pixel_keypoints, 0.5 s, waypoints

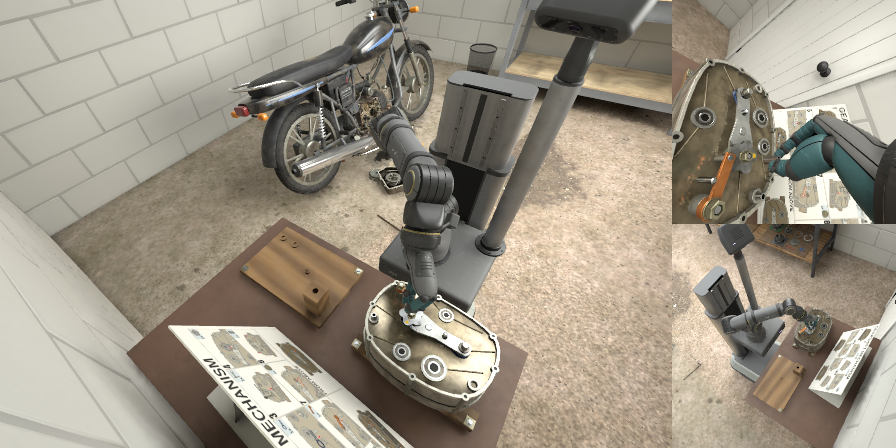R 130 144 569, -23 69 68, 13 72 -68, 0, tips 13 31 105, 14 48 106, 5 38 53. Base. Camera 695, -6 -68 -73

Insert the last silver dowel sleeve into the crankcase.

R686650373636704375644721373t503511497i502490497m500500500 B500500500
